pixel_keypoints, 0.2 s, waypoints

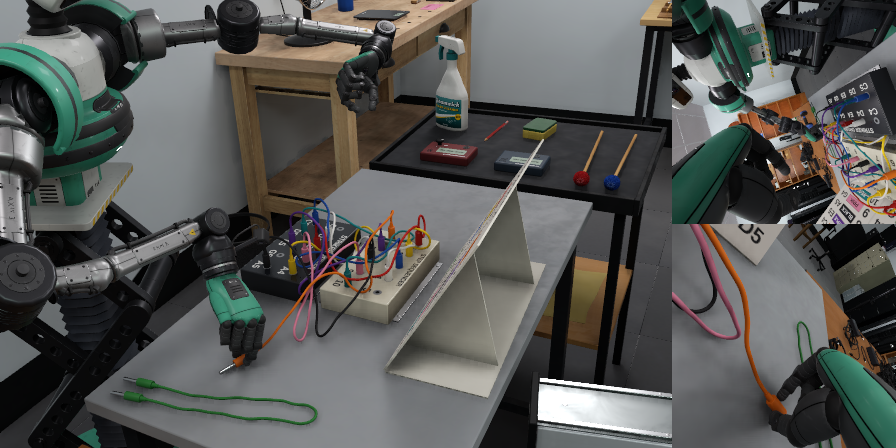R -158 219 1192, -11 94 33, 66 32 -68, 5, tips 15 33 124, 16 61 125, 7 45 65, -10 43 57, -22 41 52. L 58 -248 1506, 27 77 -58, 96 -17 21, 8, tips 15 -30 124, 15 -63 125, 6 -43 74, -10 -40 66, -22 -39 59. Base. Camera 1550, -7 -89 -46

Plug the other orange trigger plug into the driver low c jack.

R411596500401687501411699499t500497500i499502500m500500501r500499502l500499501 L511270500534323500519326500t500500500i500500501m500500500r500500499l501499499 B500500500
